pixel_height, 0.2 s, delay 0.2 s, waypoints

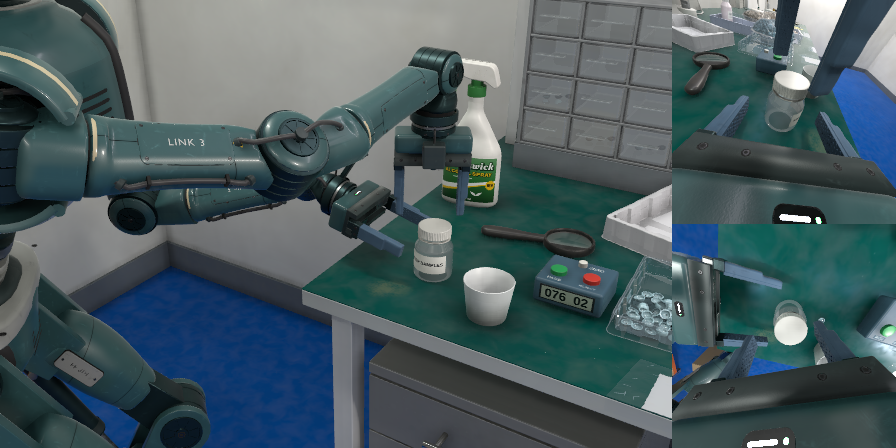R 135 491 1029, 0 100 0, 100 0 -6, 80. L 109 550 1047, 82 25 -52, -53 0 -85, 93. Camera 607, -1 45 89, 100 2 0

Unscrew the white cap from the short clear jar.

R429204116500499500500 L431248043500500500483
